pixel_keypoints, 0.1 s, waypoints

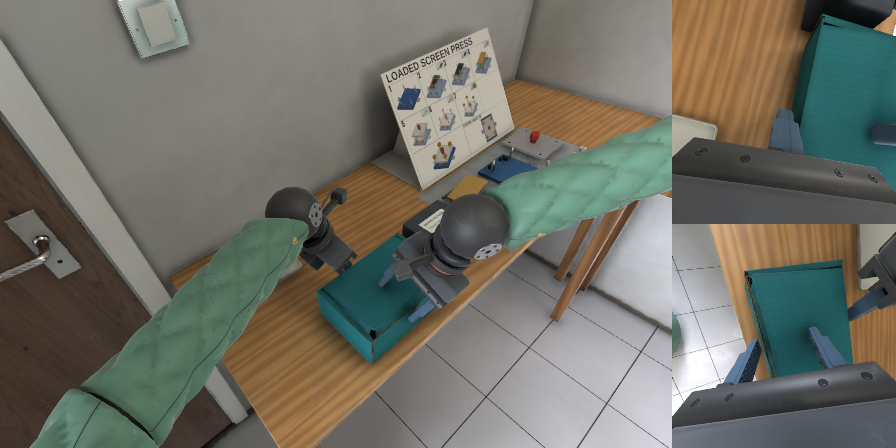R 114 128 652, -35 60 72, -62 -72 30, 68. L 17 79 746, 40 45 80, 64 49 -60, 0. Base. Camera 639, -9 -73 -68

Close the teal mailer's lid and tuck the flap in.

R600560512580642511547585510 L482520499512562497503552502 B500500500
